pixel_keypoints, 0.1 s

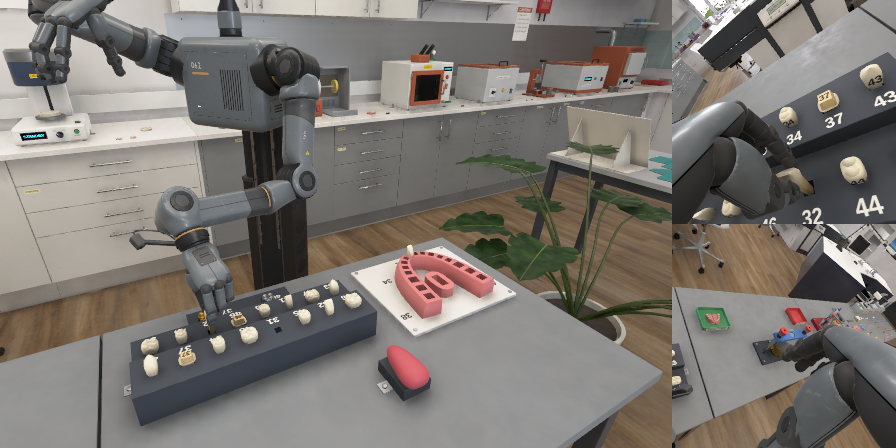R -438 -271 677, -1 90 44, -42 40 -82, 96, tips 17 -13 122, 29 106 123, 6 107 125, -18 107 121. L -247 178 754, 3 92 39, -71 -25 66, 2, tips 15 -33 124, 25 -59 125, 6 -44 69, -13 -40 62. Base. Camera 571, 1 -90 -44

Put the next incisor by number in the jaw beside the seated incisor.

R234155501 L366520475374602474378607479t502490497i499511496m500500498r500500498 B500500500
